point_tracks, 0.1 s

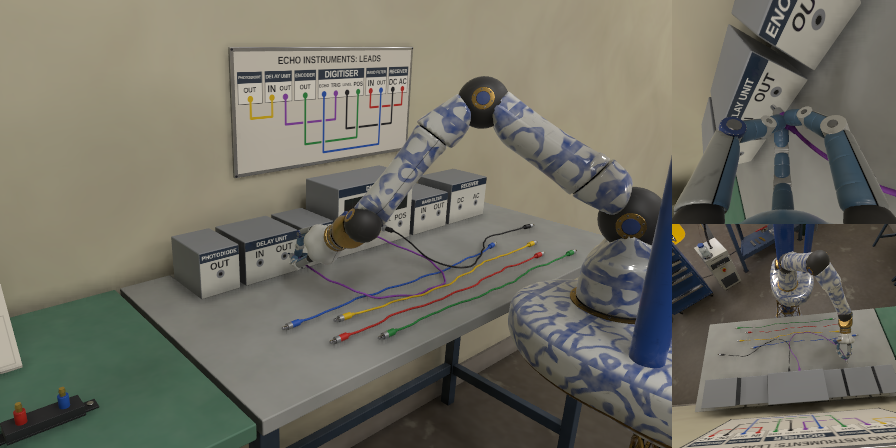R -86 76 1319, -56 30 78, 34 93 -11, 3, tips 0 -6 141, 11 2 143, -11 3 144. Base. Camera 1435, 2 -95 -33
0: (326.1, 241.4, 1.226)
1: (296.5, 250.8, 1.320)
2: (299.8, 260.0, 1.318)
3: (0.000, -0.006, 0.141)
4: (0.011, 0.002, 0.143)
5: (-0.011, 0.003, 0.144)
base: (0.000, 0.000, 0.000)

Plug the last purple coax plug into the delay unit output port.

0: (321.9, 245.5, 1.234)
1: (295.4, 254.2, 1.332)
2: (298.0, 262.2, 1.330)
3: (0.000, -0.004, 0.139)
4: (-0.004, -0.001, 0.136)
5: (0.004, 0.000, 0.136)
